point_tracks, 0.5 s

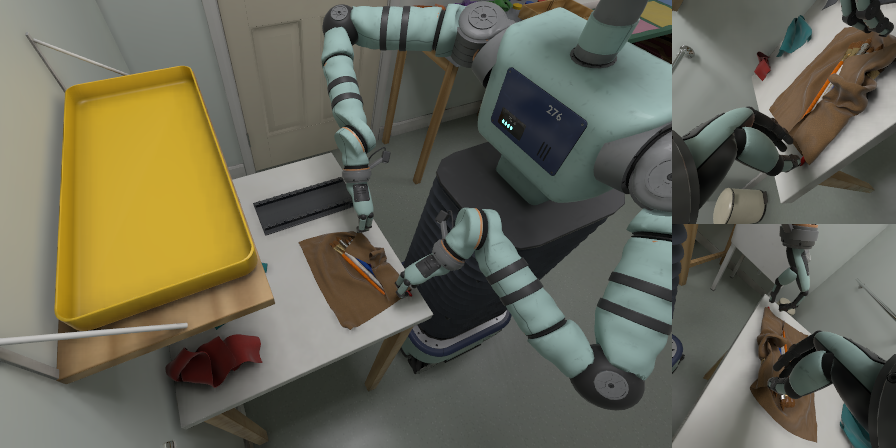R 63 2 811, -3 61 79, 14 78 -60, 7, tips 13 27 104, 18 49 105, 3 46 105. L 161 138 738, -3 58 81, 88 -36 30, 15, tips 12 -26 105, 18 -54 105, 3 -53 105. Base. Camera 709, 3 -59 -80
0: (366.0, 189.3, 0.716)
1: (360.1, 219.3, 0.819)
2: (362.2, 228.2, 0.803)
3: (0.013, 0.027, 0.104)
4: (0.018, 0.049, 0.105)
5: (0.003, 0.046, 0.105)
10: (421.6, 258.8, 0.641)
11: (414.9, 282.8, 0.743)
12: (401.7, 289.5, 0.733)
13: (0.012, -0.026, 0.105)
14: (0.018, -0.054, 0.105)
15: (0.003, -0.053, 0.105)
base: (0.000, 0.000, 0.000)

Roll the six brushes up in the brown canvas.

0: (363.7, 186.4, 0.721)
1: (358.3, 216.9, 0.823)
2: (359.3, 223.5, 0.811)
3: (0.013, 0.035, 0.104)
4: (0.018, 0.042, 0.106)
5: (0.003, 0.041, 0.105)
10: (421.9, 258.7, 0.642)
11: (415.4, 282.7, 0.744)
12: (402.4, 290.0, 0.733)
13: (0.012, -0.025, 0.105)
15: (0.003, -0.054, 0.105)
